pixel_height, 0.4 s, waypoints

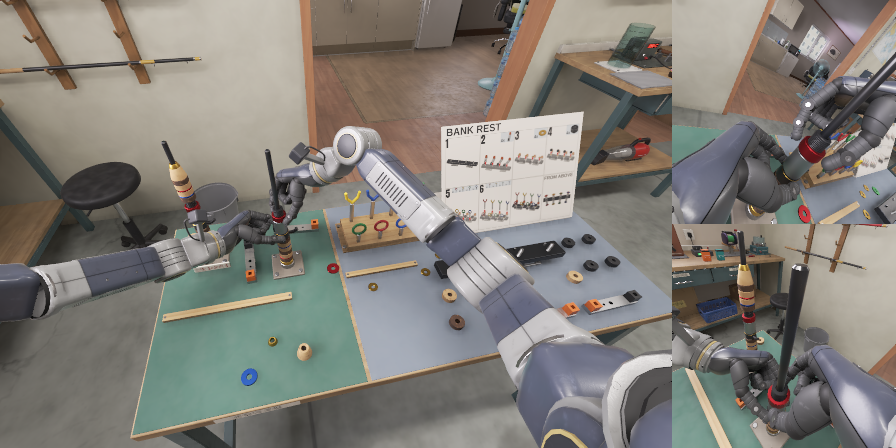R -121 462 490, -37 87 -33, -66 1 75, 20, tips 15 22 124, 15 72 125, 6 44 73, -10 40 65, -22 40 58. L -131 518 488, 92 38 10, 11 0 -99, 14, tips 15 -26 125, 15 -65 126, 6 -45 63, -10 -43 56, -22 -42 50. Base. Head -12 45. Camera 646, 0 71 70, 100 0 0

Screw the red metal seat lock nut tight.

R278212186499449501499t499500500i500500500m500500501r500500501l500500502 L278231127500500500486t501486497i502517495m500500500r500500500l500500500 B500500500
